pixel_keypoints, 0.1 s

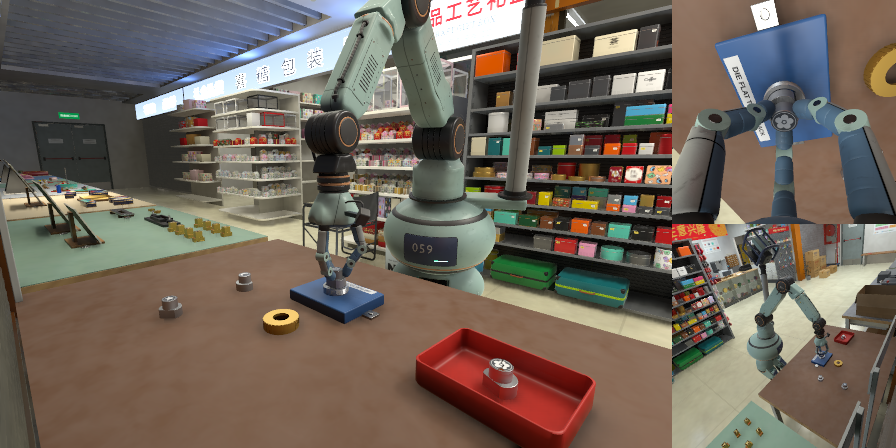R -1 87 648, 2 98 20, -100 3 -3, 20, tips 0 -18 146, 16 9 146, -15 9 146. Base. Camera 280, -1 -98 -20

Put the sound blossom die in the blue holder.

R497476501505568501492569501t500514494i486489491m515491492 B500500500
